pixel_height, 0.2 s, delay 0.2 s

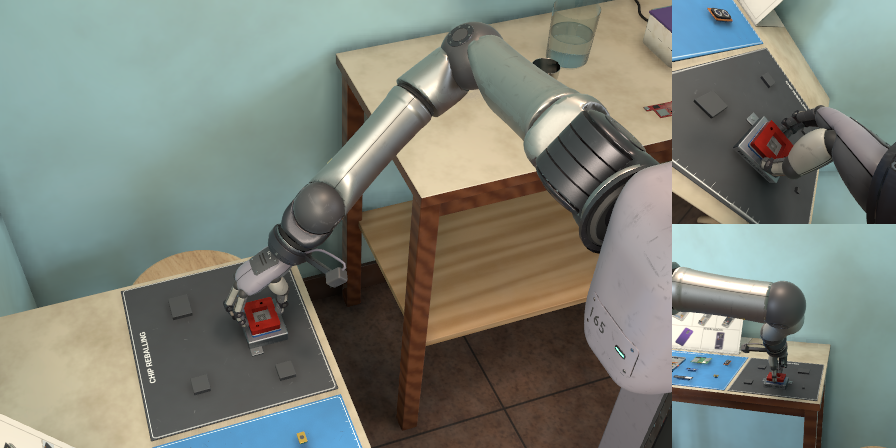R -117 976 810, -1 100 3, -95 0 -32, 41, tips 13 13 104, 20 66 105, 6 66 105, -8 37 47. Base. Camera 1009, -1 70 71, 100 1 0

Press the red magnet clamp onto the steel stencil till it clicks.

R260311034500500500511t500494500i500505500m500504500r500499502 B500500500
